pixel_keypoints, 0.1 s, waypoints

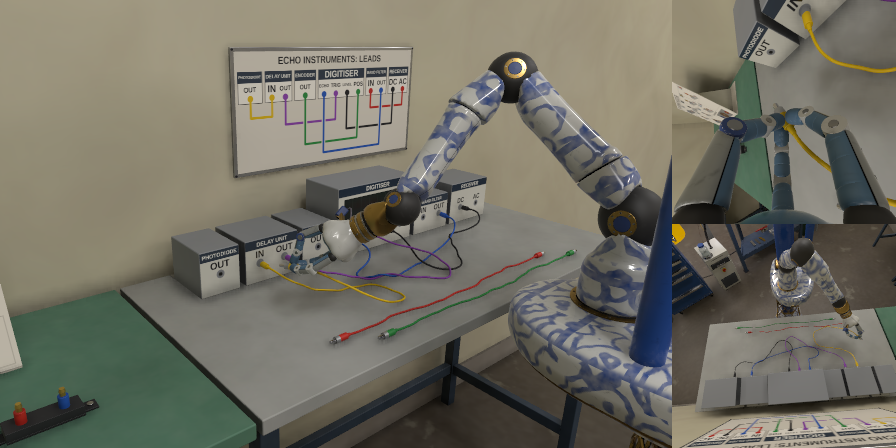R -81 82 1169, -82 46 33, 50 87 4, 5, tips 0 -8 143, 12 4 145, -11 3 145. Base. Camera 1435, 2 -95 -33

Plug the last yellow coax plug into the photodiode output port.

R471523494427549514430561511t500506497i482495490m517495490 B500500500
